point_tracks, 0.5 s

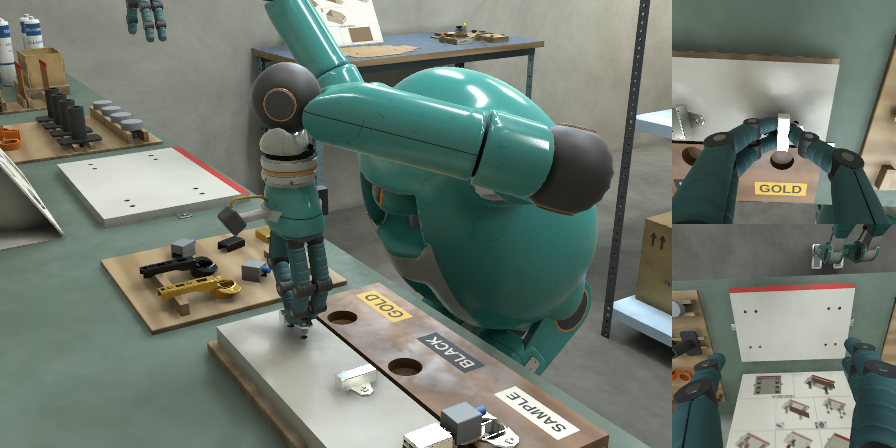R -366 -370 1456, 2 94 35, 51 29 -81, 126, tips 0 -75 146, 12 74 147, -12 74 147. L -45 91 864, 2 94 35, -49 -29 82, 9, tips 0 13 145, 12 -14 146, -12 -14 146. Base. Camera 447, -2 -94 -35
0: (135.9, -37.7, 1.414)
1: (131.4, 25.6, 1.515)
2: (154.9, 32.3, 1.397)
3: (0.000, -0.075, 0.146)
4: (0.012, 0.074, 0.147)
5: (-0.012, 0.074, 0.147)
10: (290.4, 202.8, 0.823)
11: (289.2, 298.4, 0.876)
12: (300.7, 308.3, 0.852)
13: (0.000, 0.013, 0.145)
14: (0.012, -0.014, 0.146)
15: (-0.012, -0.014, 0.146)
base: (0.000, 0.000, 0.000)

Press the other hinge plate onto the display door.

10: (288.7, 210.5, 0.824)
11: (289.4, 307.0, 0.874)
12: (297.3, 313.9, 0.858)
13: (0.000, 0.002, 0.141)
14: (0.012, -0.006, 0.143)
15: (-0.012, -0.005, 0.143)
